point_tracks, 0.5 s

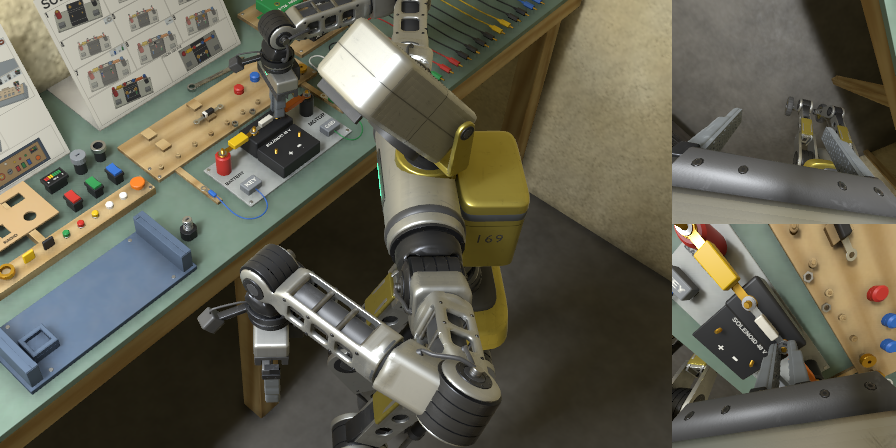R -124 -245 1956, -4 64 76, -41 -71 57, 12. L -93 198 1350, -4 64 76, -5 -77 64, 110. Base. Camera 2279, 4 -64 -76
0: (276.3, 63.9, 1.864)
1: (279.5, 112.5, 1.947)
2: (273.8, 102.9, 1.965)
10: (270.0, 311.5, 1.259)
11: (271.2, 321.1, 1.392)
12: (271.6, 397.2, 1.309)
base: (0.000, 0.000, 0.000)

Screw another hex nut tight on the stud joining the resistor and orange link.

0: (276.0, 63.9, 1.864)
1: (273.3, 110.0, 1.951)
2: (279.9, 105.4, 1.961)
